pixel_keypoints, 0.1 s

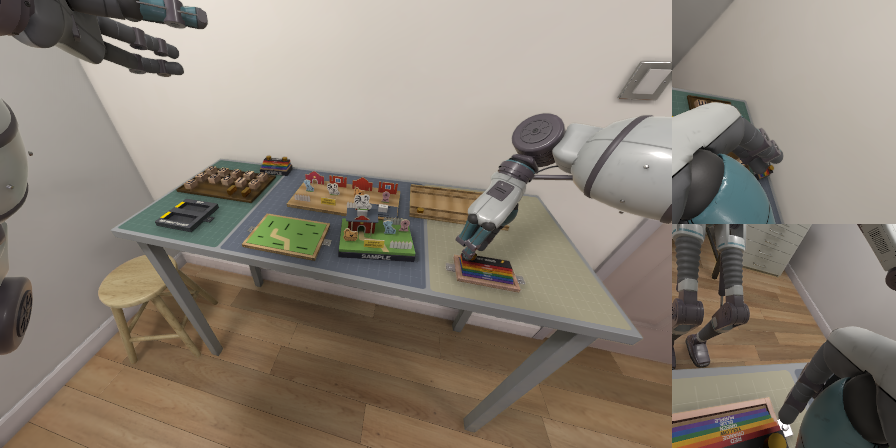R 324 56 572, -1 78 62, -84 33 -43, 16, tips 21 33 154, 23 84 154, 9 55 93. L -227 -266 356, 72 -25 65, 69 13 -71, 119, tips 21 14 152, 30 -130 154, 6 -130 154. Base. Camera 456, 0 -79 -62

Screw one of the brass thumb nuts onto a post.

R658470502638526511636543487t500500500i500500500m500500500 L222186499355192499333250499 B500500500
